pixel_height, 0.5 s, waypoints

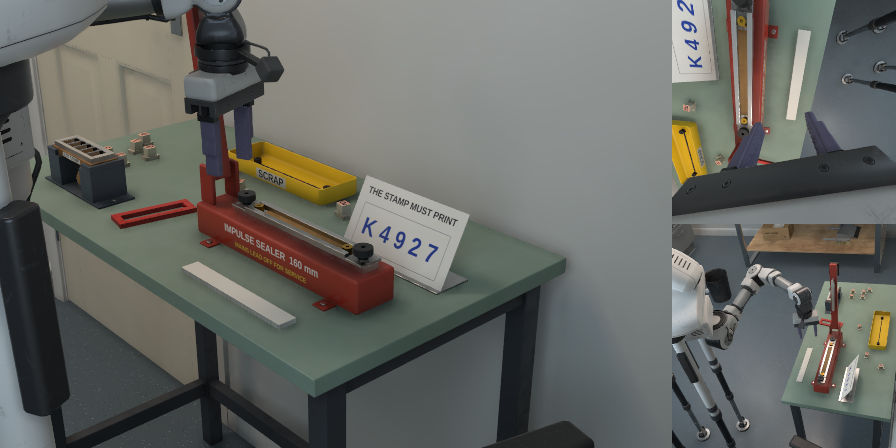R -141 429 1189, 1 100 1, -48 1 -88, 58. Base. Camera 609, 0 40 92, 100 1 0

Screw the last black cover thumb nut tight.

R216150202499500499523 B500500500
